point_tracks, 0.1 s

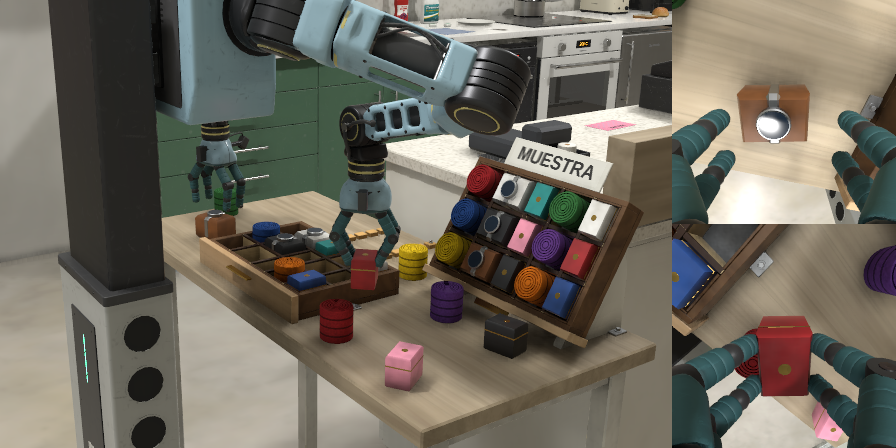R 48 51 1513, 0 95 31, 99 5 -13, 34, tips 19 -25 130, 19 25 131, -19 25 131, -19 -24 131. L -255 -53 1958, -1 95 31, 75 21 -62, 80, tips 18 48 131, 19 -48 131, -19 -48 131, -19 48 131. Base. Camera 662, 1 -95 -32
0: (365.0, 184.3, 1.476)
1: (347.9, 253.0, 1.517)
2: (380.1, 254.7, 1.510)
3: (0.019, -0.025, 0.130)
4: (0.019, 0.025, 0.131)
5: (-0.019, 0.025, 0.131)
6: (-0.019, -0.024, 0.131)
10: (214.8, 143.6, 1.921)
11: (232.5, 202.7, 1.927)
12: (201.2, 193.8, 1.990)
13: (0.018, 0.048, 0.131)
14: (0.019, -0.048, 0.131)
15: (-0.019, -0.048, 0.131)
16: (-0.019, 0.048, 0.131)
base: (0.000, 0.000, 0.000)

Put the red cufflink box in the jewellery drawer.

0: (352.2, 175.5, 1.524)
1: (341.6, 241.1, 1.571)
2: (361.4, 244.9, 1.553)
3: (0.019, -0.007, 0.124)
4: (0.019, -0.003, 0.119)
5: (-0.019, -0.003, 0.119)
6: (-0.019, 0.003, 0.120)
10: (212.4, 144.6, 1.928)
11: (230.1, 203.5, 1.935)
12: (198.4, 194.3, 1.997)
13: (0.018, 0.049, 0.131)
14: (0.019, -0.049, 0.131)
15: (-0.019, -0.049, 0.131)
